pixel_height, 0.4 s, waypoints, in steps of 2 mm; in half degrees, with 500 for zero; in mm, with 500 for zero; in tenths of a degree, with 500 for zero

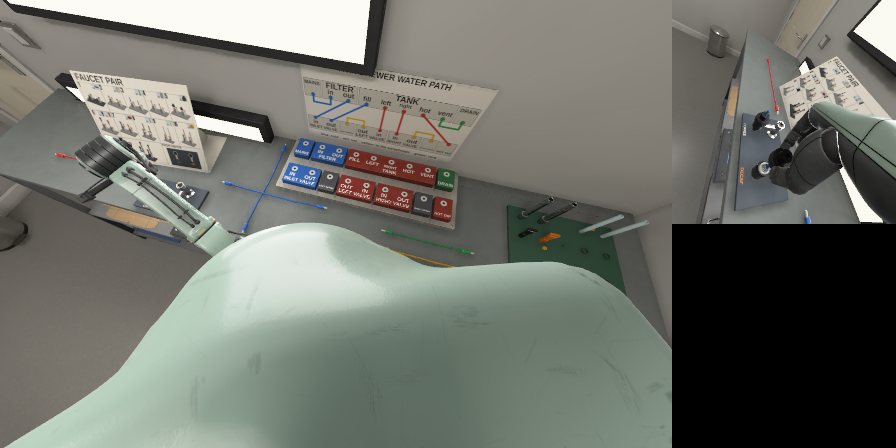R -567 591 385, 0 100 1, -70 -1 71, 16, tips 20 32 148, 20 81 150, 8 54 76, -13 52 68. Base. Camera 1641, 0 91 41, 100 0 0

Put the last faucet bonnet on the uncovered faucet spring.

R154189521500500500485t502517495i502483496m500500500r500500500 B500500500
